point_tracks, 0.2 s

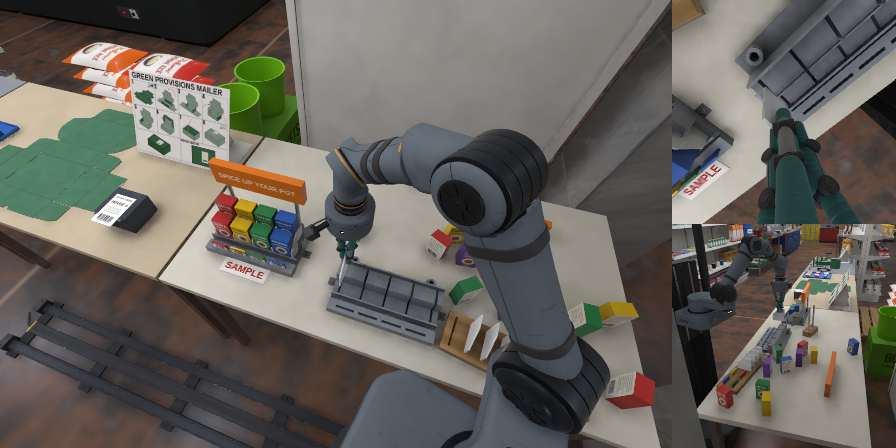R 28 78 745, 0 60 80, 95 25 -19, 9. Base. Camera 816, 0 -59 -81
0: (347.9, 226.0, 0.649)
1: (340.9, 252.9, 0.748)
2: (352.0, 256.1, 0.742)
base: (0.000, 0.000, 0.000)

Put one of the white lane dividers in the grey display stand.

0: (342.6, 226.2, 0.656)
1: (336.4, 252.5, 0.756)
2: (346.7, 255.5, 0.751)
